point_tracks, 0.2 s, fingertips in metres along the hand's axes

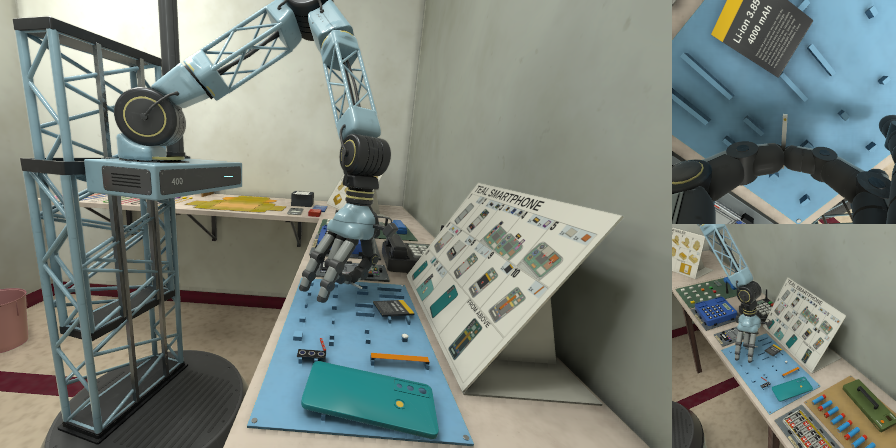R 30 128 700, -11 98 17, -75 3 -67, 0, tips 0 -12 158, 30 100 174, 0 9 160, -30 100 174. Camera 314, 6 -97 -22
0: (354.7, 228.0, 0.680)
1: (351.5, 279.6, 0.707)
2: (345.1, 280.9, 0.694)
3 thumb: (0.000, -0.012, 0.158)
4 index: (0.030, 0.100, 0.174)
5 middle: (0.000, 0.009, 0.160)
6 ring: (-0.030, 0.100, 0.174)

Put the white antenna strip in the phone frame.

0: (350.8, 221.0, 0.747)
1: (347.7, 268.2, 0.775)
2: (343.5, 270.0, 0.757)
3 thumb: (0.000, -0.009, 0.156)
5 middle: (0.000, 0.004, 0.158)
6 ring: (-0.030, 0.101, 0.174)
